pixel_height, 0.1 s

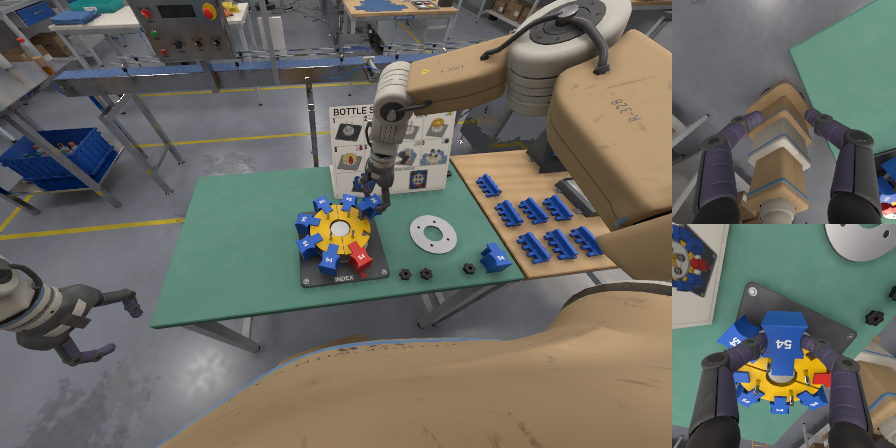R 107 488 424, 0 100 0, 50 0 -87, 32, tips 0 -25 145, 0 24 146. L -411 468 84, 0 100 0, 29 0 96, 47, tips 0 32 146, 0 -32 146. Base. Head -17 54. Camera 621, 0 82 58, 100 0 0

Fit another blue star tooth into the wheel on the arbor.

R372203126499500501485t500525490i500464483 L120329152500500500501t500500500 E501500
